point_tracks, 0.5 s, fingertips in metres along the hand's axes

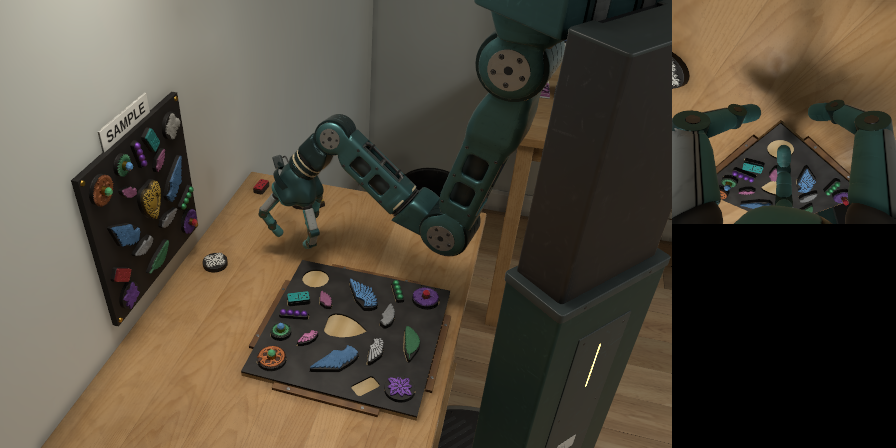R -76 18 1368, -2 80 60, 100 4 -1, 62, tips 0 -38 146, 34 20 146, -34 20 146. Base. Camera 906, 0 -79 -61
0: (296.7, 182.9, 1.295)
1: (277.3, 231.3, 1.368)
2: (317.6, 232.8, 1.367)
3 thumb: (0.000, -0.038, 0.146)
4 index: (0.034, 0.020, 0.146)
5 middle: (-0.034, 0.020, 0.146)
base: (0.000, 0.000, 0.000)

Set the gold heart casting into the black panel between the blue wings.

0: (300.4, 146.2, 1.406)
1: (284.1, 190.8, 1.486)
2: (320.1, 195.6, 1.472)
3 thumb: (0.000, -0.039, 0.146)
5 middle: (-0.035, 0.020, 0.146)
